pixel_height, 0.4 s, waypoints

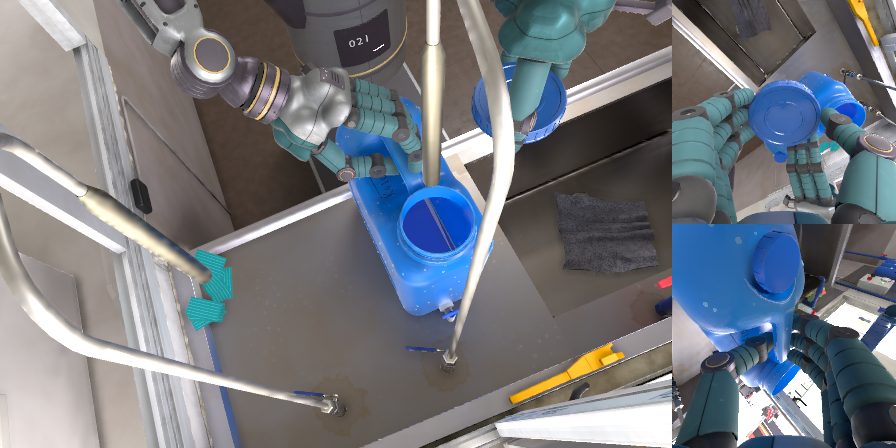R -17 737 437, 74 67 -9, 67 -70 25, 17, tips 0 -27 232, 37 9 233, 0 18 234, -37 18 234. L 169 617 446, 0 100 -1, -36 -1 -93, 123, tips 0 78 232, 37 -61 235, 0 -73 235, -37 -67 235. Camera 1128, -16 91 39, 99 17 0

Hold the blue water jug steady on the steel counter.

R398151398500500500485t500520492i500494497m500493497r500492497 L524093511500500500485t500477499i500512499m500513500r500512499
